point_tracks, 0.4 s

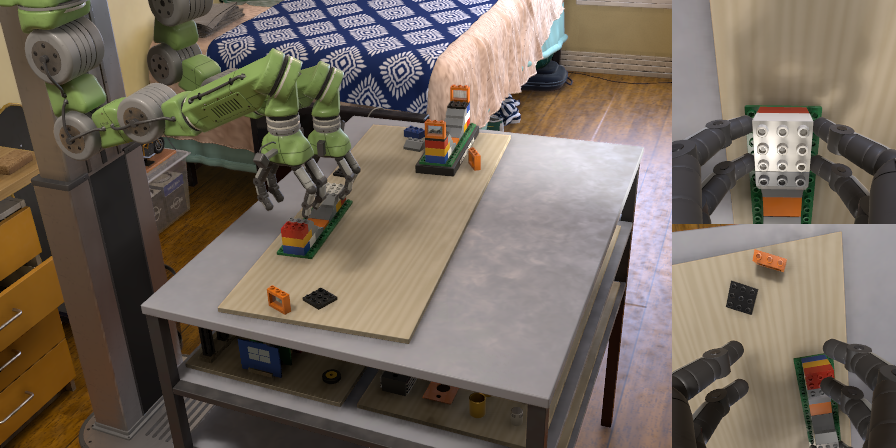R -82 -39 1630, 7 87 48, -87 -18 46, 66, tips 19 -41 147, 18 41 147, -18 40 146, -18 -41 146. L -9 -79 1952, 7 87 48, 93 12 -34, 47, tips 19 30 145, 18 -33 146, -18 -32 146, -18 31 146. Base. Camera 923, -7 -87 -48
0: (284.9, 143.7, 1.572)
1: (310.9, 206.0, 1.610)
2: (272.4, 198.3, 1.650)
3: (0.019, -0.041, 0.147)
4: (0.018, 0.041, 0.147)
5: (-0.018, 0.040, 0.146)
6: (-0.018, -0.041, 0.146)
10: (327.2, 139.3, 1.894)
11: (344.8, 189.8, 1.941)
12: (317.3, 186.6, 1.963)
13: (0.019, 0.030, 0.145)
14: (0.018, -0.033, 0.146)
15: (-0.018, -0.032, 0.146)
16: (-0.018, 0.031, 0.146)
base: (0.000, 0.000, 0.000)

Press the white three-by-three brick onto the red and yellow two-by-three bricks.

0: (285.0, 144.0, 1.572)
1: (310.9, 206.2, 1.610)
2: (272.4, 198.5, 1.650)
4: (0.018, 0.040, 0.147)
5: (-0.018, 0.041, 0.146)
6: (-0.018, -0.040, 0.147)
10: (333.1, 121.6, 1.904)
11: (353.4, 170.9, 1.955)
12: (320.7, 170.7, 1.968)
13: (0.019, 0.035, 0.146)
14: (0.018, -0.035, 0.147)
15: (-0.018, -0.035, 0.147)
16: (-0.018, 0.036, 0.147)
